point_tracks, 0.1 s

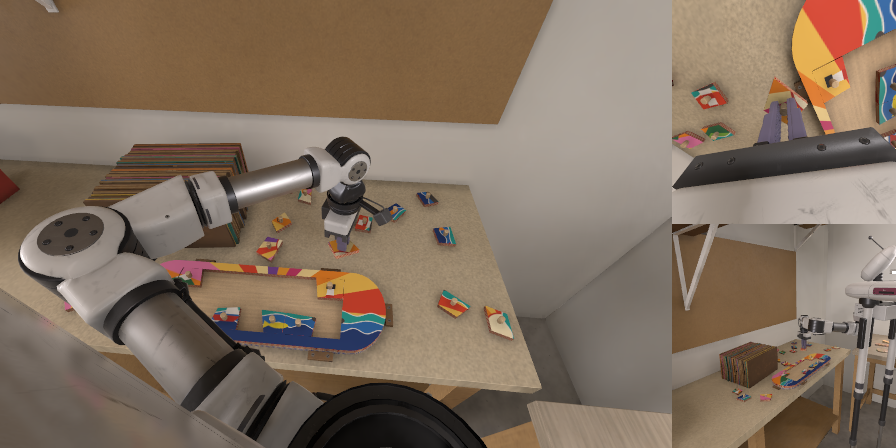R 17 43 648, 0 67 74, -34 70 -63, 10. Base. Head 25 47. Camera 594, 0 -68 -73
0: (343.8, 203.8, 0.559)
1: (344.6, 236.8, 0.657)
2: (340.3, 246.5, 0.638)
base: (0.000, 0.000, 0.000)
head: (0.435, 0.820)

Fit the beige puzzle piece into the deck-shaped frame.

0: (310.0, 215.2, 0.539)
1: (316.1, 249.9, 0.633)
2: (310.8, 256.2, 0.621)
